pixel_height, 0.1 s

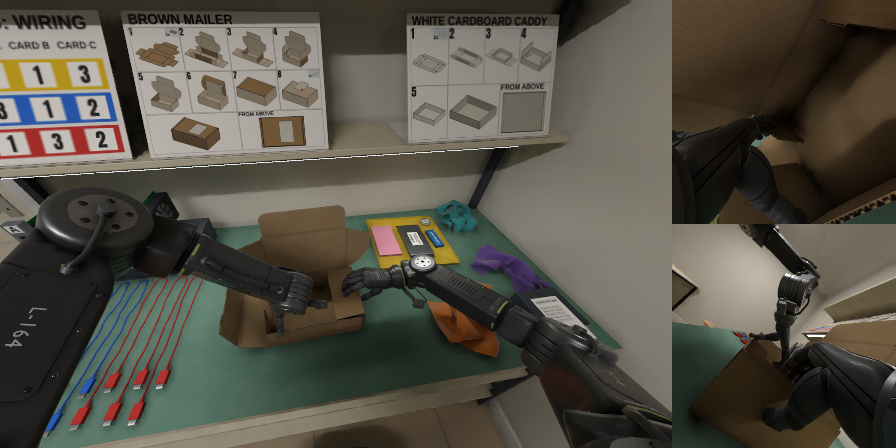R 50 561 347, -66 75 -7, -74 -66 -9, 46, tips 13 11 104, 18 70 105, 3 70 105, -10 70 102, -23 72 92. L -159 568 298, -30 92 -24, 34 -13 -93, 81, tips 12 30 90, 19 -109 91, 3 -108 92, -11 -110 89, -25 -104 72. Base. Head -8 40. Camera 629, 0 65 76, 100 0 0

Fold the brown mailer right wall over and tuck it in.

R353295066500500501501t500499500i500500500m500500500r500500500l500500500 L275314059500501501500t500494504i480515505m521499496r500500500l500499499 B500500500
